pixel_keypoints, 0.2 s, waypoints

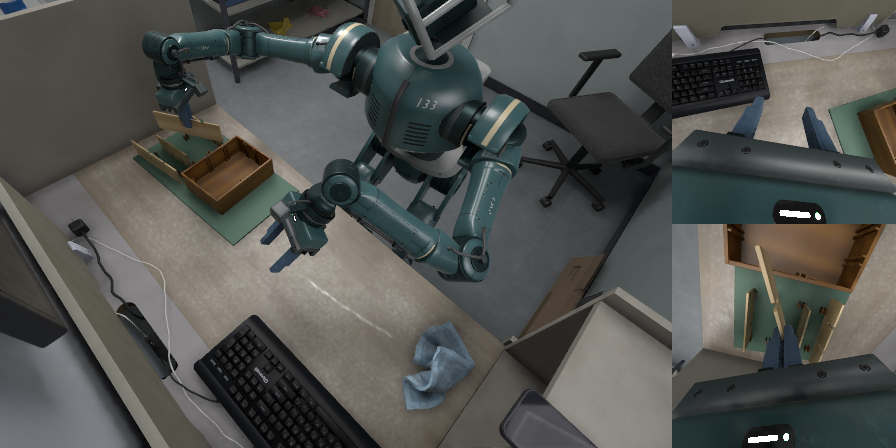R -410 -283 951, -7 55 83, -23 80 -55, 3. L -124 56 666, -64 60 48, -38 -79 49, 55. Base. Camera 812, 6 -55 -83

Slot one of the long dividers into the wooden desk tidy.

R346296492360351491360357496 L473486499431519500442567500 B500500500
